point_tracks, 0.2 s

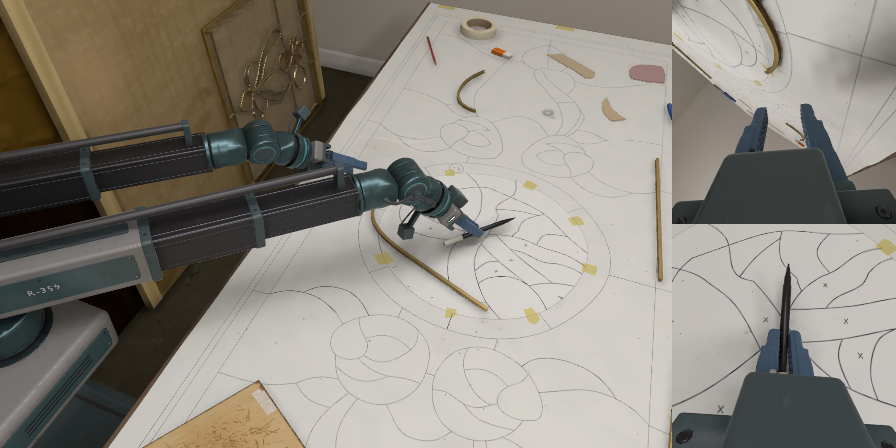R 282 10 1210, 65 36 67, 34 65 -68, 9. L 40 -122 1280, 77 14 62, -64 11 76, 34. Camera 881, 0 -72 -70
0: (442.4, 205.7, 1.129)
1: (470.3, 223.3, 1.219)
2: (477.4, 232.6, 1.200)
10: (309.0, 154.5, 1.205)
11: (345.3, 168.6, 1.301)
12: (361.8, 164.0, 1.260)

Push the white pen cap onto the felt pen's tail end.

0: (442.8, 205.9, 1.130)
1: (471.3, 225.1, 1.218)
2: (476.2, 231.6, 1.204)
10: (309.1, 154.6, 1.205)
11: (345.4, 168.6, 1.301)
12: (361.9, 164.1, 1.260)
